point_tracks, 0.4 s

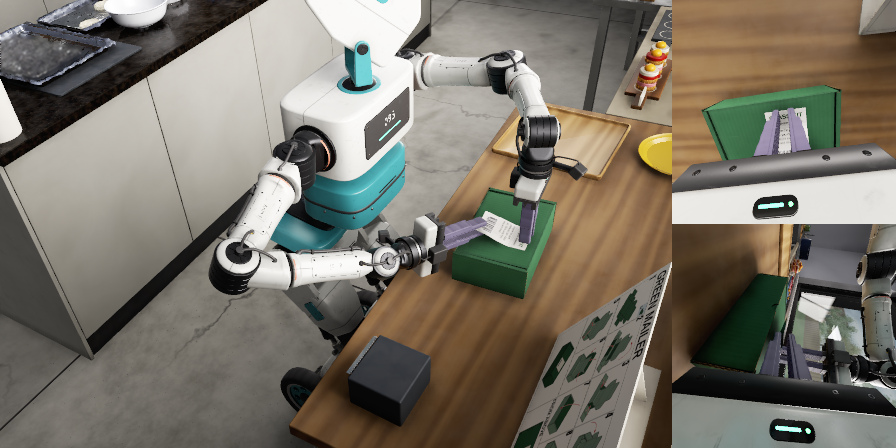R 312 6 1445, 86 -28 43, 3 -81 -59, 12. L 414 21 1431, 8 77 63, -46 59 -66, 16. Base. Camera 1869, -8 -77 -63
0: (433.9, 241.6, 1.394)
1: (476.3, 231.6, 1.455)
2: (478.6, 219.8, 1.436)
10: (531.6, 188.3, 1.355)
11: (523.3, 237.7, 1.419)
12: (527.8, 227.8, 1.443)
base: (0.000, 0.000, 0.000)

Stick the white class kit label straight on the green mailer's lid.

0: (426.5, 245.6, 1.386)
1: (469.3, 235.3, 1.447)
2: (471.5, 223.4, 1.428)
10: (531.7, 189.6, 1.357)
11: (523.2, 238.8, 1.421)
12: (527.7, 228.9, 1.445)
